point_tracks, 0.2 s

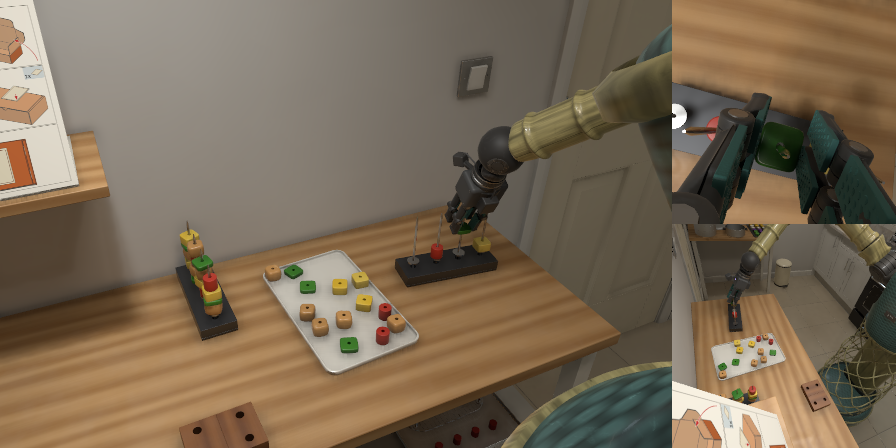R 271 -11 1262, -13 53 84, 96 -15 25, 32. Base. Camera 814, 1 -83 -55
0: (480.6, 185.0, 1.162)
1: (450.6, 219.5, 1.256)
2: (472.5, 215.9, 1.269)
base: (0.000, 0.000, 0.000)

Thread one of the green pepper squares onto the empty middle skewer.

0: (478.5, 200.2, 1.180)
1: (449.3, 233.0, 1.275)
2: (470.2, 229.4, 1.287)
